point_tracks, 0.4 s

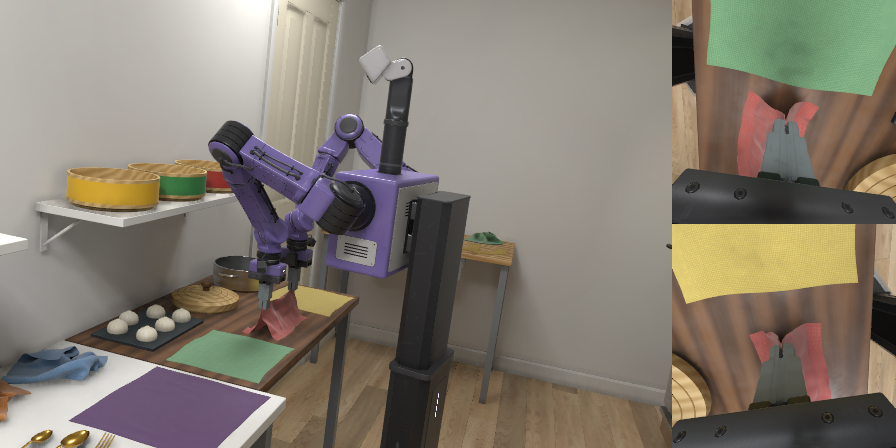R -136 196 1977, -11 98 19, 95 16 -27, 2. L -203 227 1770, -12 98 19, -95 -16 27, 2. Base. Camera 1457, 11 -98 -18
0: (295.6, 248.3, 1.954)
1: (288.7, 284.4, 1.980)
2: (295.2, 285.7, 1.974)
10: (267.3, 262.2, 1.747)
11: (259.7, 302.3, 1.773)
12: (266.9, 303.8, 1.767)
base: (0.000, 0.000, 0.000)

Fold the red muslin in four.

0: (286.0, 237.0, 1.959)
1: (279.3, 273.2, 1.984)
2: (285.6, 274.4, 1.979)
10: (256.4, 249.4, 1.752)
11: (249.2, 289.6, 1.777)
12: (255.7, 291.0, 1.772)
